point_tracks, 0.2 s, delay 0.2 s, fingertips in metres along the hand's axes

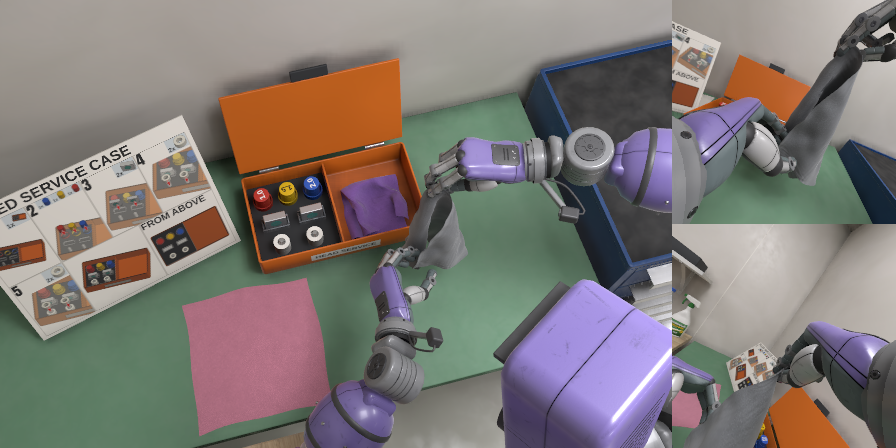R 151 -56 1064, -68 29 68, -74 -29 -61, 0, tips 14 41 125, 24 48 125, 7 49 126, -10 43 56. L 145 70 1185, 62 -36 70, 65 73 -20, 28, tips 15 -25 124, 21 -69 125, 4 -68 126, -13 -69 122. Base. Camera 1300, -3 -41 -91
0: (499.4, 158.7, 0.983)
1: (438.0, 188.7, 1.071)
2: (429.5, 184.5, 1.058)
3 thumb: (0.014, 0.041, 0.125)
4 index: (0.024, 0.048, 0.125)
5 middle: (0.007, 0.049, 0.126)
6 ring: (-0.010, 0.043, 0.056)
10: (380.1, 294.9, 1.102)
11: (430.0, 274.9, 1.181)
12: (411.0, 253.9, 1.190)
13 thumb: (0.015, -0.025, 0.124)
14 index: (0.021, -0.069, 0.125)
15 middle: (0.004, -0.068, 0.126)
16 ring: (-0.013, -0.069, 0.122)
base: (0.000, 0.000, 0.000)

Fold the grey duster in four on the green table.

0: (499.5, 158.8, 0.983)
1: (438.1, 188.7, 1.071)
2: (429.5, 184.5, 1.058)
3 thumb: (0.017, 0.059, 0.118)
4 index: (0.021, 0.040, 0.121)
5 middle: (0.005, 0.040, 0.121)
10: (381.2, 292.9, 1.107)
11: (430.9, 273.2, 1.186)
12: (411.8, 252.1, 1.196)
15 middle: (0.004, -0.068, 0.125)
